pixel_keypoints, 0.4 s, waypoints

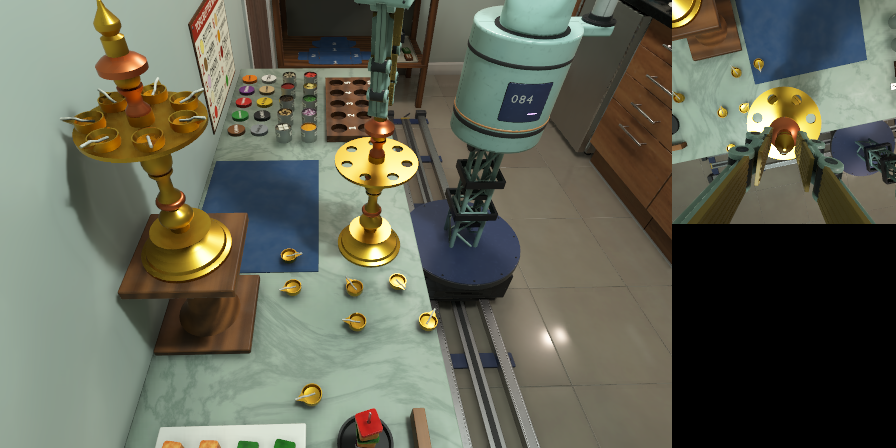R 80 -221 724, 0 71 70, 32 -66 68, 35. Camera 726, 1 -71 -70

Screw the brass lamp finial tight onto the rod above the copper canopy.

R551202500547314517542306484
